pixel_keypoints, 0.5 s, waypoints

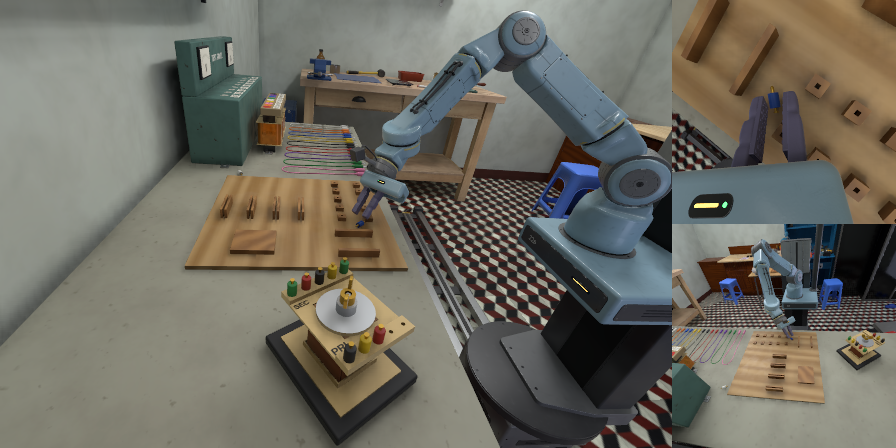R 51 -33 721, -51 85 -12, -76 -38 52, 17. Base. Camera 377, 9 -86 -51

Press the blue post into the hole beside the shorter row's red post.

R549424510530495511517485510 B500500500
